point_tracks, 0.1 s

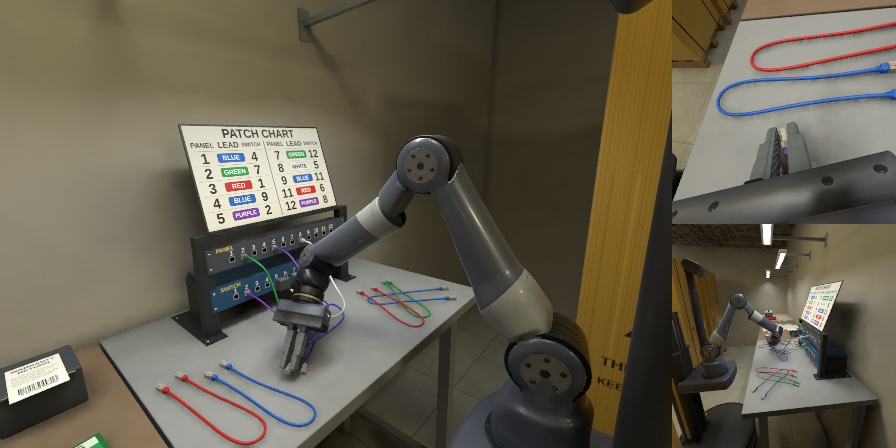R -93 279 674, -23 86 -45, -93 -5 36, 11. Base. Camera 1298, -3 -97 -22
0: (304.5, 304.3, 0.728)
1: (295.4, 364.1, 0.668)
2: (281.9, 361.0, 0.679)
base: (0.000, 0.000, 0.000)

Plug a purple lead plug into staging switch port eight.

0: (299.6, 305.9, 0.702)
1: (286.8, 367.5, 0.640)
2: (277.6, 365.4, 0.647)
